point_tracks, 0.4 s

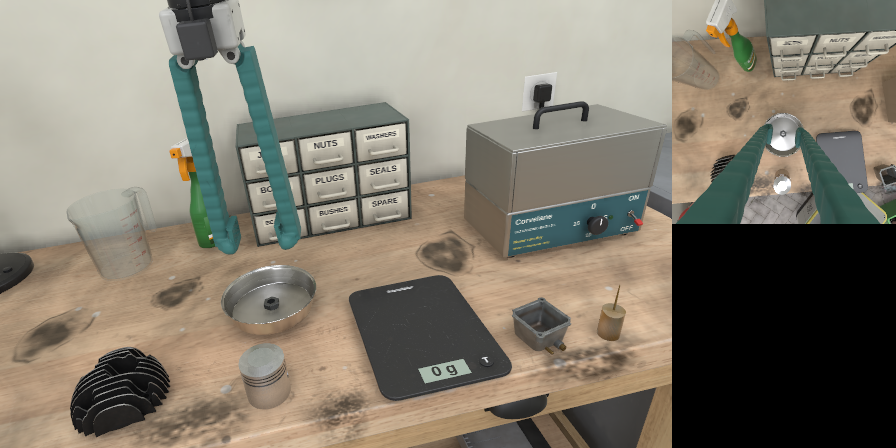R -116 12 655, 11 82 57, 99 -9 -6, 60. Camera 450, -10 -88 -47
0: (238.0, 158.1, 0.587)
1: (230.2, 233.5, 0.658)
2: (283.4, 228.7, 0.653)

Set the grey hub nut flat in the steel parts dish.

done
